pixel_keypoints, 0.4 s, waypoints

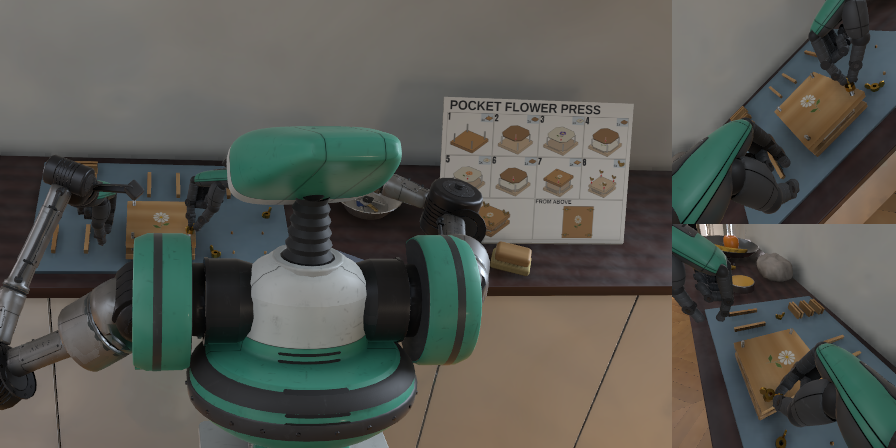R -266 -2 1797, -37 89 26, -78 -45 44, 0, tips 15 42 124, 16 54 125, 6 46 63, -10 43 56, -22 42 51. L -420 15 1715, -9 79 61, -10 60 -79, 7, tips 15 -31 124, 16 -62 125, 6 -43 74, -10 -40 66, -22 -39 60. Base. Camera 1184, 12 -79 -60

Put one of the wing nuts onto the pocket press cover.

R378414495364503498354494499t502514495i503487495m500500500r500500500l500500500 L265431500267519499272503501t500500500i500499500m500500499r500500501l501500500
